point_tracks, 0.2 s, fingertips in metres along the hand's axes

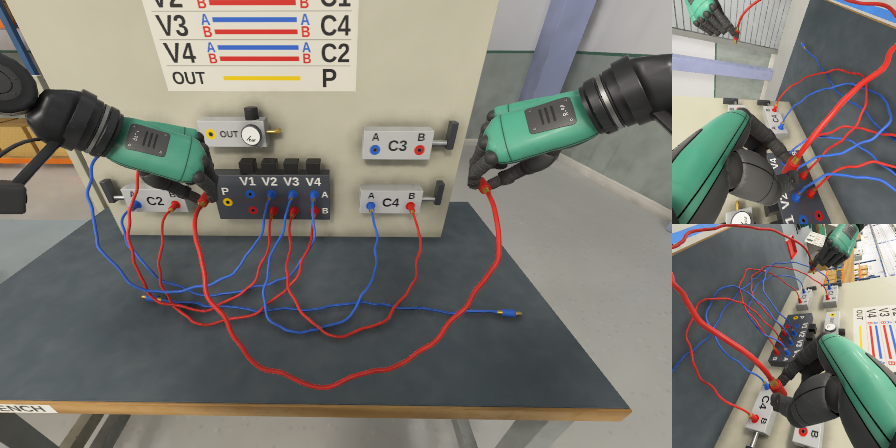R 214 -59 405, 3 36 93, -100 -2 4, 1, tips 15 36 124, 16 60 125, 7 45 62, -10 43 55, -22 42 51. L -203 -43 436, 1 36 93, -100 0 1, 3, tips 16 -34 124, 16 -57 126, 6 -45 62, -11 -43 55, -22 -42 51. Base. Head 0 28. Camera 497, 0 -84 -55
0: (538.3, 123.9, 0.293)
1: (492.5, 181.7, 0.404)
2: (477.1, 181.4, 0.405)
3 thumb: (0.015, 0.036, 0.124)
4 index: (0.016, 0.060, 0.125)
5 middle: (0.007, 0.045, 0.062)
6 ring: (-0.010, 0.043, 0.055)
7 little: (-0.022, 0.042, 0.051)
10: (156.1, 148.2, 0.324)
11: (195.4, 195.3, 0.436)
12: (210.0, 195.3, 0.436)
13 thumb: (0.016, -0.034, 0.124)
14 index: (0.016, -0.057, 0.126)
15 middle: (0.006, -0.045, 0.062)
16 ring: (-0.011, -0.043, 0.055)
17 little: (-0.022, -0.042, 0.051)
base: (0.000, 0.000, 0.000)
head: (0.001, 0.481)

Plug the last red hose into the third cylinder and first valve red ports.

0: (538.1, 123.9, 0.293)
1: (492.1, 181.7, 0.404)
2: (477.4, 181.4, 0.405)
3 thumb: (0.017, 0.052, 0.118)
4 index: (0.019, 0.043, 0.119)
7 little: (-0.021, 0.041, 0.051)
10: (156.0, 148.1, 0.324)
11: (196.2, 195.2, 0.436)
12: (209.1, 195.3, 0.436)
13 thumb: (0.017, -0.051, 0.118)
14 index: (0.019, -0.040, 0.119)
15 middle: (0.006, -0.045, 0.063)
16 ring: (-0.011, -0.044, 0.055)
base: (0.032, 0.004, -0.006)
